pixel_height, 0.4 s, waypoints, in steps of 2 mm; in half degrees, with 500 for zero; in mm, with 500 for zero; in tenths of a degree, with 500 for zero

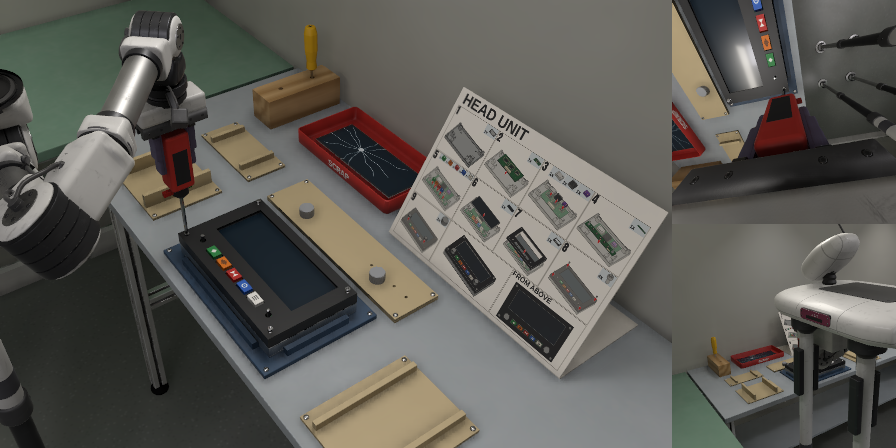R -255 738 1015, -1 100 1, -80 0 -60, 42. Base. Camera 1804, 1 65 76, 100 -1 0

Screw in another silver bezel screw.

R174157535500488500490 B500500500
